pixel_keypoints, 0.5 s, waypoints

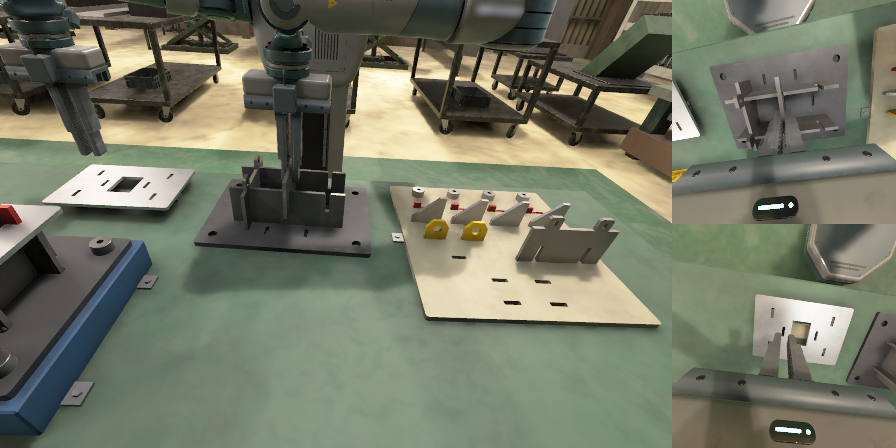R -450 -141 594, -5 80 60, 100 4 3, 13. L -81 -90 579, -6 80 59, 100 7 1, 6. Camera 358, 6 -80 -60

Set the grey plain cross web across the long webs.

R228281500248384500266385500 L455347529460443526450441525
